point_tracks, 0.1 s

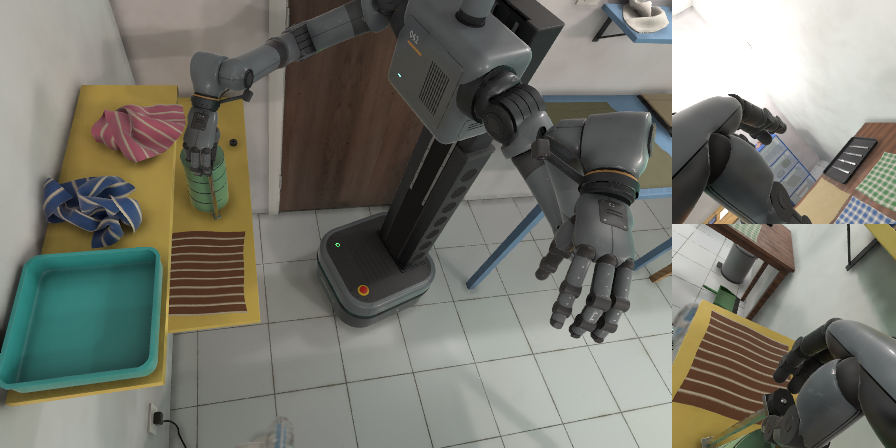R -314 -148 1016, -15 59 79, -17 78 -61, 33, tips 16 22 123, 26 71 124, 6 71 124, -13 40 66. L 283 91 531, -28 86 42, 20 -38 90, 96, tips 17 13 122, 29 -106 123, 6 -107 125, -18 -107 121. Base. Camera 1026, 14 -56 -82
0: (202.7, 125.3, 0.921)
1: (211.5, 155.8, 1.032)
2: (203.9, 170.5, 1.000)
3: (0.016, 0.022, 0.123)
4: (0.026, 0.071, 0.124)
5: (0.006, 0.071, 0.124)
6: (-0.013, 0.040, 0.066)
10: (606.1, 212.4, 0.480)
11: (542.7, 271.6, 0.584)
12: (568.6, 320.2, 0.479)
13: (0.017, 0.013, 0.122)
14: (0.029, -0.106, 0.123)
15: (0.006, -0.107, 0.125)
16: (-0.018, -0.107, 0.121)
base: (0.000, 0.000, 0.000)

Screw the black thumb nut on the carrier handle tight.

0: (202.7, 125.4, 0.922)
1: (210.9, 157.0, 1.031)
2: (204.7, 169.3, 1.004)
3: (0.017, 0.026, 0.123)
4: (0.026, 0.067, 0.124)
5: (0.006, 0.066, 0.124)
10: (606.0, 212.4, 0.480)
11: (542.6, 271.6, 0.584)
12: (568.4, 320.2, 0.479)
